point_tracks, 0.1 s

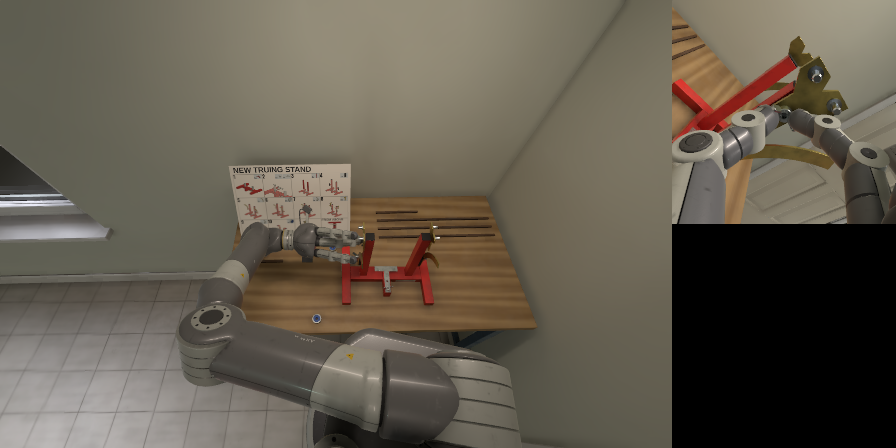R 53 48 838, 100 1 0, 0 9 -100, 8, tips 0 -17 177, 30 123 158, 0 15 177, -30 126 156. Base. Camera 981, 0 -55 -83
0: (311.9, 239.2, 0.838)
1: (352.9, 238.8, 0.852)
2: (353.5, 240.2, 0.824)
3: (0.000, -0.017, 0.177)
4: (0.030, 0.123, 0.158)
5: (0.000, 0.015, 0.177)
6: (-0.030, 0.126, 0.156)
base: (0.000, 0.000, 0.000)

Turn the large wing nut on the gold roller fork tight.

0: (312.1, 239.0, 0.838)
1: (353.1, 238.8, 0.848)
2: (353.5, 240.0, 0.828)
3: (0.000, -0.016, 0.177)
4: (0.030, 0.126, 0.156)
5: (0.000, 0.011, 0.176)
